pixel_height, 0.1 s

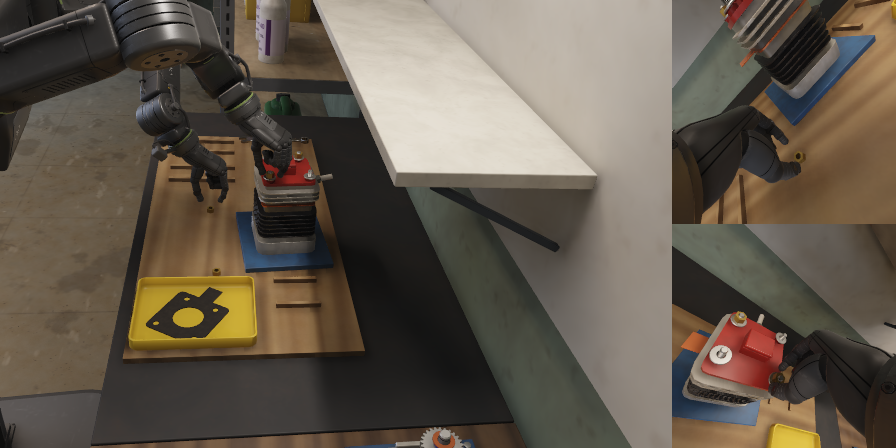R -63 556 1028, -1 100 0, 99 1 -10, 10, tips 13 23 105, 13 56 106, 6 36 62, -8 34 55, -18 33 50. L -197 704 1162, 0 100 0, -100 0 -8, 17, tips 12 -19 105, 13 -60 106, 5 -37 62, -8 -34 55, -18 -32 50. Base. Camera 751, 5 54 84, 100 -10 0

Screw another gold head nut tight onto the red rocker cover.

R270170195500464500499t500500500i500499500m500500500r500500500l500500500 L210196047500500500499t500500500i500501500m500500500r500500499l500500500 B500500500
